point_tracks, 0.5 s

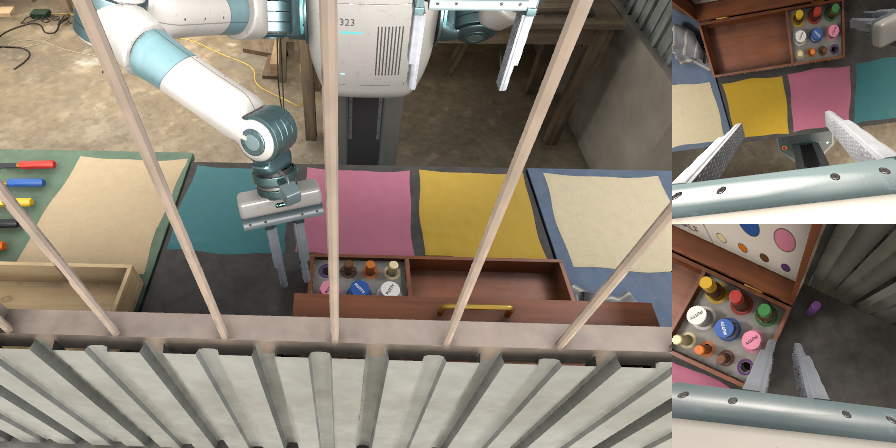R -73 90 807, 11 87 49, -97 21 -15, 28. L 188 -224 715, 1 64 77, -100 -2 3, 128. Base. Camera 784, -1 -64 -77
0: (281.8, 214.7, 0.748)
1: (306.7, 271.7, 0.811)
2: (279.7, 277.9, 0.803)
10: (473.7, 0.4, 0.623)
11: (408.4, 77.9, 0.717)
12: (504.6, 79.2, 0.713)
base: (0.000, 0.000, 0.000)

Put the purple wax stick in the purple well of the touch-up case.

0: (257.2, 272.4, 0.704)
1: (288.7, 328.6, 0.763)
2: (258.6, 338.5, 0.752)
10: (474.1, 0.6, 0.623)
11: (408.7, 78.1, 0.717)
12: (504.9, 79.4, 0.713)
